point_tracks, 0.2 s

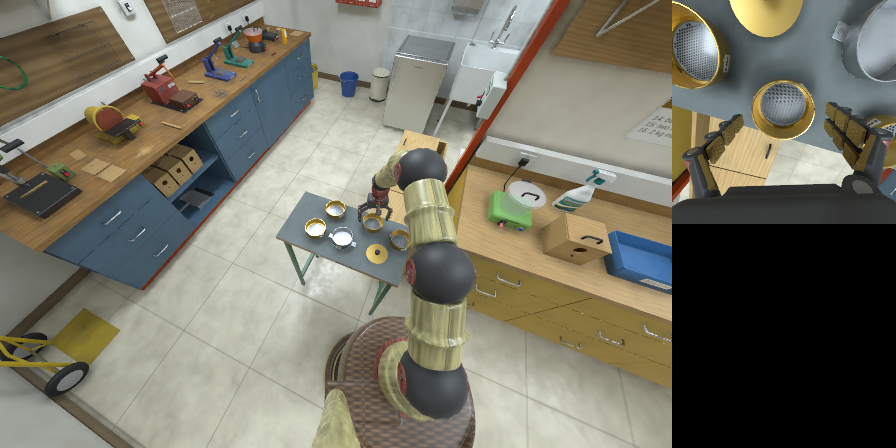R 192 -26 1156, 0 54 84, -100 -3 2, 124. Camera 1025, 0 -54 -84
0: (375.7, 203.6, 1.056)
1: (386.2, 218.3, 1.155)
2: (358.3, 217.4, 1.158)

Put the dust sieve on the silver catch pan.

0: (375.4, 205.6, 1.069)
1: (385.8, 220.0, 1.168)
2: (358.2, 219.1, 1.171)
